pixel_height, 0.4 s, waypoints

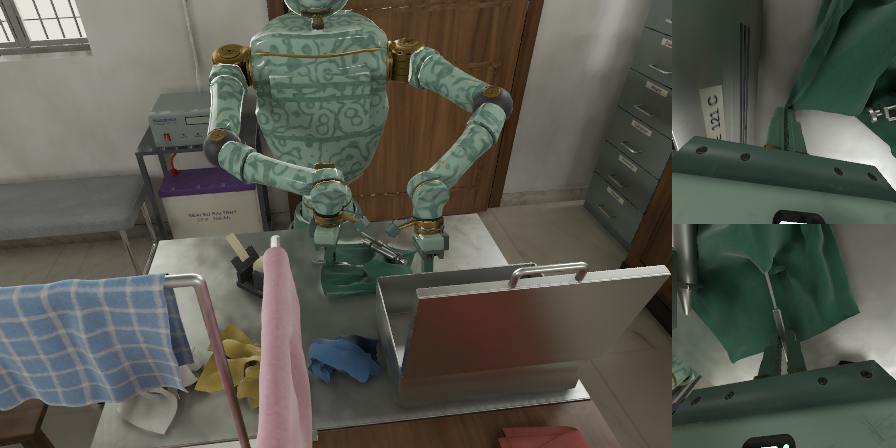R -36 738 857, 0 100 0, -18 0 -98, 9. L 186 737 775, 2 94 -34, -4 34 94, 3. Base. Camera 769, -2 59 81, 100 3 0

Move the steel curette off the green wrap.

R330259031500500500491 L424282024499500500501
